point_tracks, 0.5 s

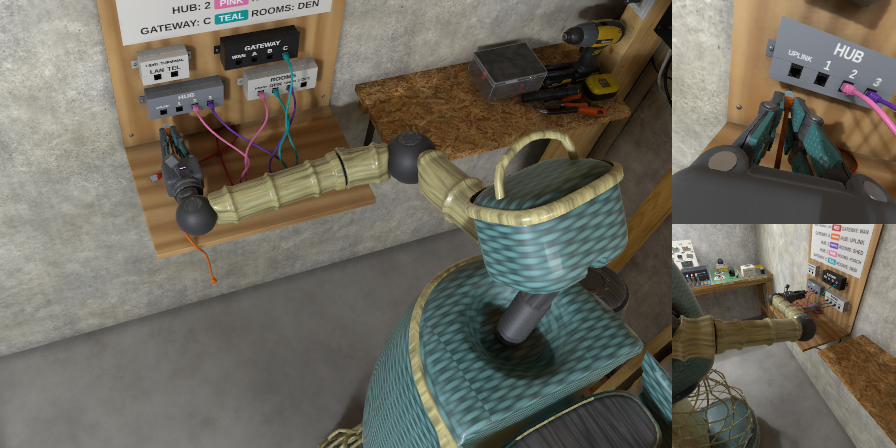R -380 -193 1623, -37 -76 54, 92 -24 30, 12. Base. Camera 2260, 12 -56 -82
0: (182.2, 176.7, 1.559)
1: (161.9, 140.2, 1.619)
2: (175.6, 137.4, 1.628)
base: (0.000, 0.000, 0.000)

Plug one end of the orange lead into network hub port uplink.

0: (182.8, 177.3, 1.561)
1: (164.8, 140.0, 1.621)
2: (173.6, 138.2, 1.627)
base: (0.000, 0.000, -0.001)
